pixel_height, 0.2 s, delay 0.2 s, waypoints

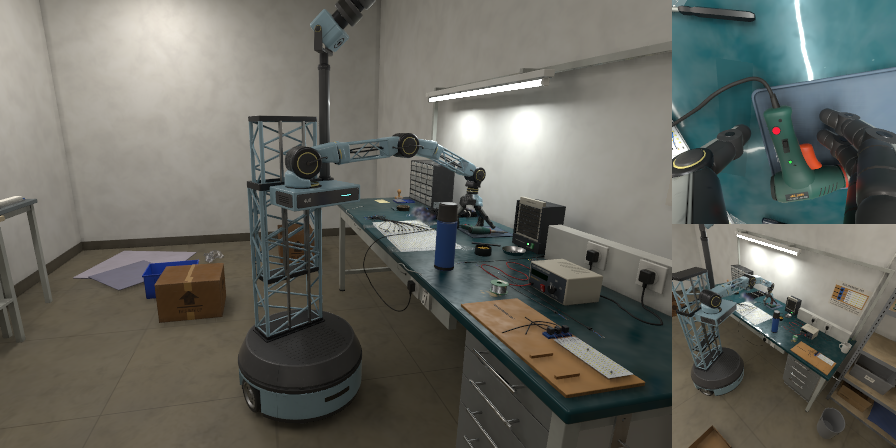R 713 517 1995, -5 100 -2, 100 5 -8, 90, tips 0 -57 176, 30 55 178, 0 56 178, -30 123 159. Base. Camera 548, 0 25 97, 100 0 0

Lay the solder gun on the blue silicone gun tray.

R467221051500500500501t500499500i500501499m500499500r500503497 B500500500
